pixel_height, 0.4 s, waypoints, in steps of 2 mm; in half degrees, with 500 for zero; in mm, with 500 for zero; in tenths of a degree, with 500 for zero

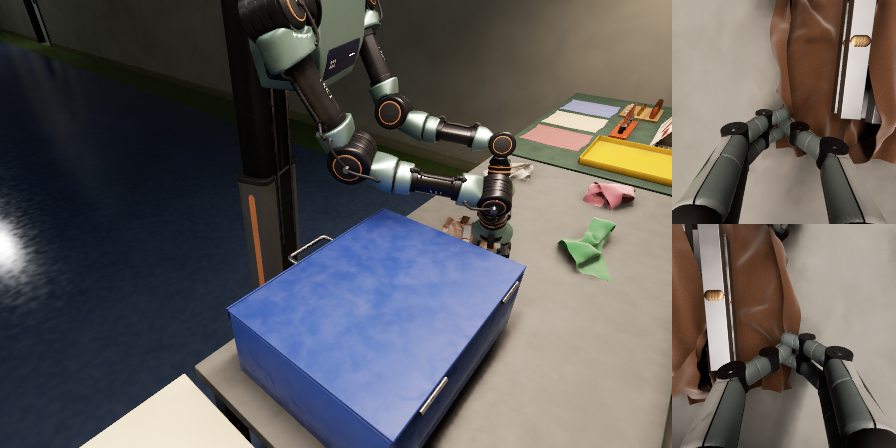R 397 613 811, 25 92 30, 92 -13 -37, 0, tips 0 0 142, 12 4 145, -12 2 145. L 451 612 951, -1 95 -31, -94 10 34, 0, tips 0 4 146, 12 -3 147, -12 -6 147. Base. Camera 1458, 0 54 84, 100 0 0

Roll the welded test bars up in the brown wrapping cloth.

R490255425500500500501t500520487i500481490m500484490 L493225425500500500501t500483491i500513493m500513494 B500500500
